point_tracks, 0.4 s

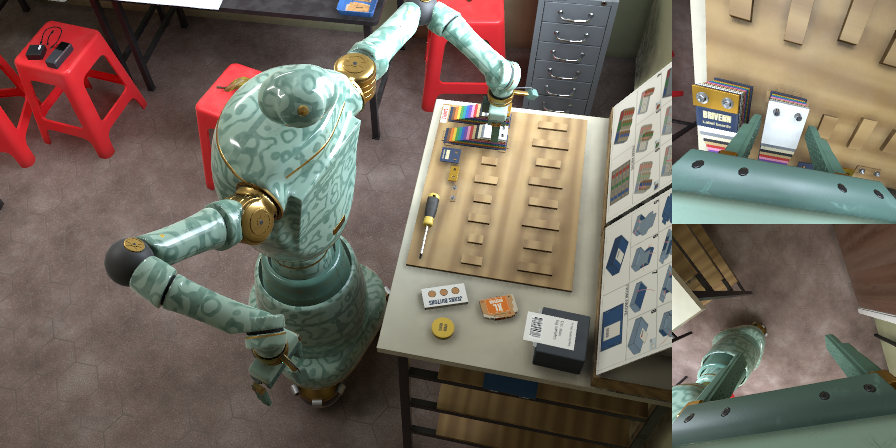R -113 320 1595, 9 57 82, -51 73 -45, 110. L 452 -267 2141, 9 57 82, -24 81 -54, 62. Base. Camera 1701, -9 -57 -82
0: (271.7, 350.7, 1.497)
1: (297.6, 350.5, 1.624)
2: (263.7, 401.3, 1.565)
10: (499.0, 98.1, 2.043)
11: (493.5, 139.0, 2.119)
12: (497.1, 117.6, 2.163)
base: (0.000, 0.000, 0.000)

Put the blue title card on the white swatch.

0: (271.7, 350.8, 1.497)
1: (297.6, 350.7, 1.624)
2: (263.8, 401.4, 1.565)
10: (495.5, 96.3, 2.032)
11: (490.2, 137.4, 2.108)
12: (493.9, 115.9, 2.152)
